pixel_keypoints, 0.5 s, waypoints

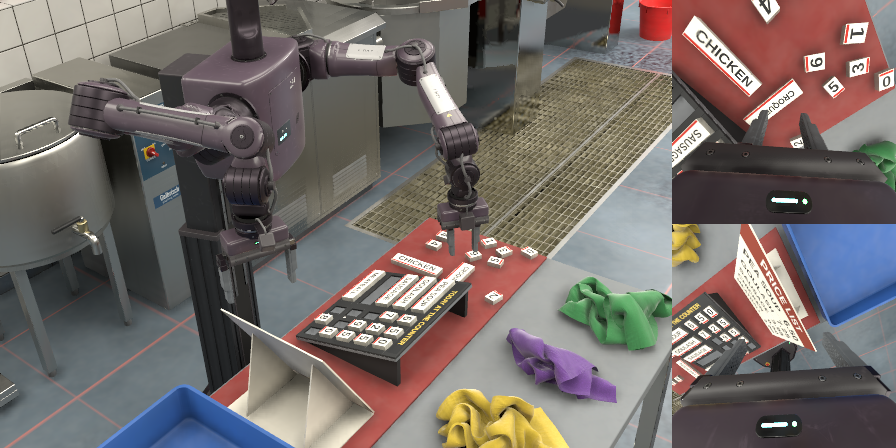R -135 110 1400, 5 85 53, -89 28 -35, 110. L 304 57 1855, 10 85 52, 99 -15 6, 45. Base. Camera 1145, -6 -85 -53

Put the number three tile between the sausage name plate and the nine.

R417506500 L672463546676516553656527543 B500500500
